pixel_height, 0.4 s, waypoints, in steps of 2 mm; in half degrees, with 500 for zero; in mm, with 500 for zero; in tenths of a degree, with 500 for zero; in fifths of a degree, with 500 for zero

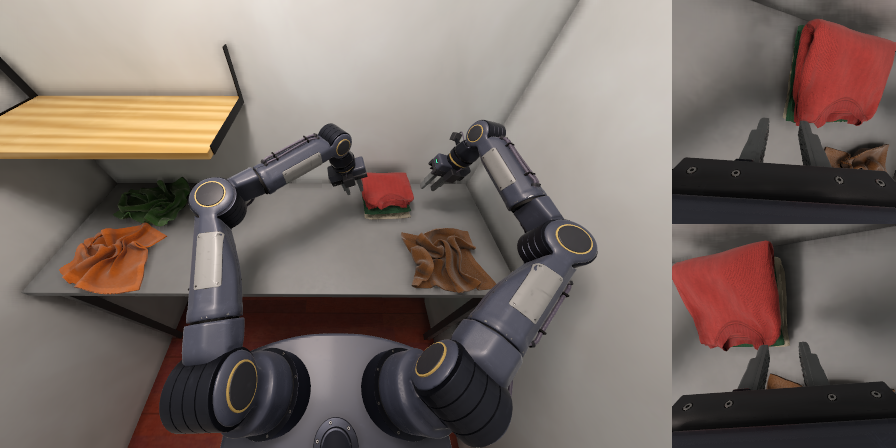R 320 530 577, -31 94 16, 95 31 6, 34. L 62 530 561, 30 93 20, 95 -31 6, 34. Base. Head 0 52. Camera 1468, 0 79 61, 100 0 0

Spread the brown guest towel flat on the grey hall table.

R439183493500493499500 L351188494499498501500 B500500500 E501499
